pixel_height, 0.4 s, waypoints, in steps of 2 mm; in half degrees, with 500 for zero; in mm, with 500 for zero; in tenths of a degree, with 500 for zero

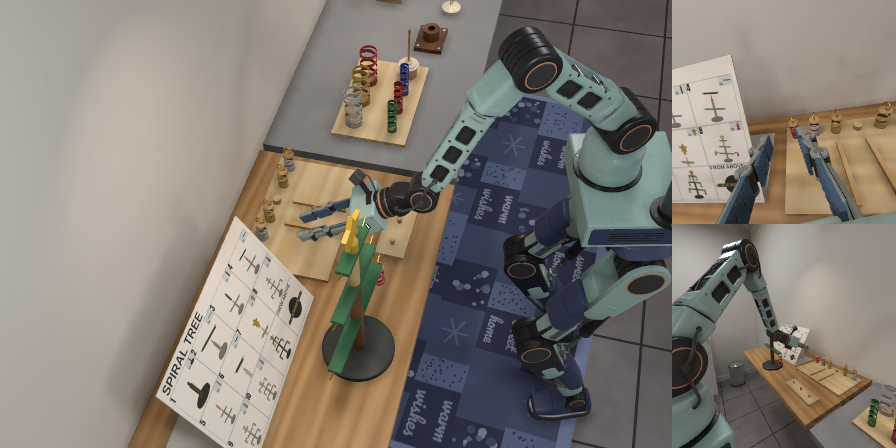R -135 1467 1100, -88 47 8, 9 0 100, 38. Base. Camera 2435, -4 80 60, 100 5 0

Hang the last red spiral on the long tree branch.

R269246426500499501500 B500500500
